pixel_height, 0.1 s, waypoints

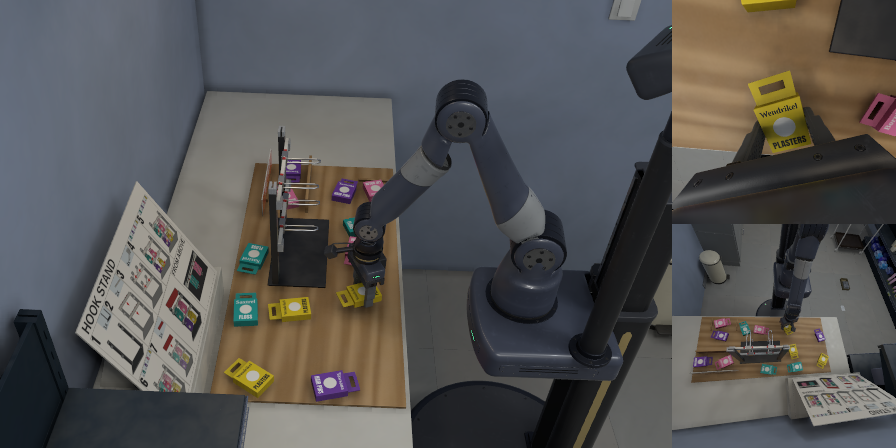R 102 1228 1187, -2 100 0, -36 0 93, 55. Base. Camera 1277, 2 65 76, 100 -3 0

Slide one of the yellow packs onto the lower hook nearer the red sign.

R358265083492507539498 B500499500
